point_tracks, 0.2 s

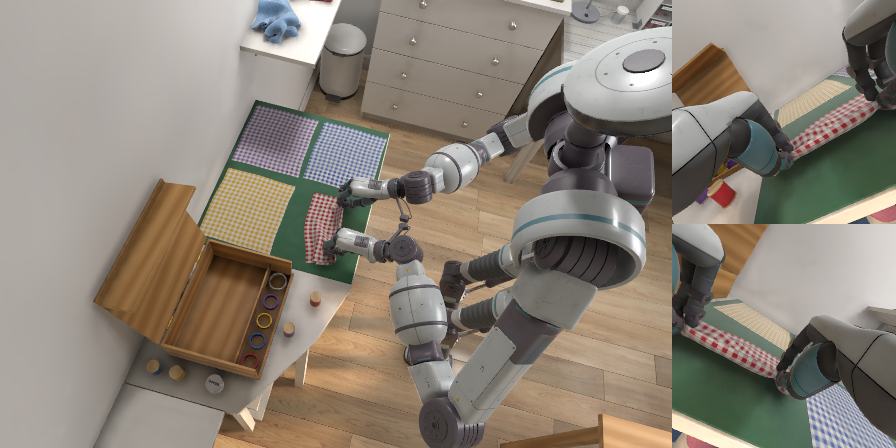R 33 -69 1520, -51 33 80, -83 -44 -34, 0, tips 24 56 150, 30 73 153, 5 58 153. L -8 80 1431, -51 32 80, 83 44 35, 0, tips 21 -46 154, 30 -65 156, 6 -63 154. Base. Camera 1328, 9 -48 -87
0: (365.5, 187.6, 1.424)
1: (347.6, 203.5, 1.523)
2: (342.6, 200.7, 1.516)
3: (0.024, 0.056, 0.150)
4: (0.030, 0.073, 0.153)
5: (0.005, 0.058, 0.153)
10: (353.3, 237.5, 1.335)
11: (335.1, 250.1, 1.435)
12: (329.7, 247.4, 1.428)
13: (0.021, -0.046, 0.154)
14: (0.030, -0.065, 0.156)
15: (0.006, -0.063, 0.154)
base: (0.000, 0.000, 0.000)

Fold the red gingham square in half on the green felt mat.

0: (369.8, 190.0, 1.430)
1: (350.8, 205.1, 1.528)
2: (345.9, 202.3, 1.520)
3: (0.025, 0.073, 0.142)
4: (0.029, 0.060, 0.148)
5: (0.006, 0.052, 0.149)
10: (357.5, 239.9, 1.340)
11: (338.4, 252.0, 1.439)
12: (333.1, 249.3, 1.432)
13: (0.022, -0.055, 0.151)
14: (0.029, -0.057, 0.153)
15: (0.006, -0.062, 0.154)
